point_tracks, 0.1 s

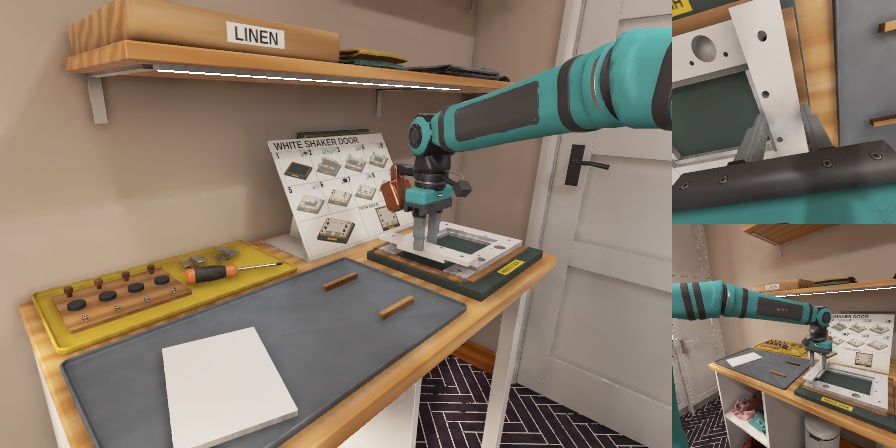R 192 39 831, -1 96 30, -71 20 -67, 41. Base. Camera 352, 1 -95 -30
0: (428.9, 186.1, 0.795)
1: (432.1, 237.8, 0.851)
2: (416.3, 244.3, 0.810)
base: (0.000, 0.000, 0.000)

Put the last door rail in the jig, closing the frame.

0: (428.3, 187.0, 0.796)
1: (430.6, 239.1, 0.848)
2: (417.4, 244.6, 0.814)
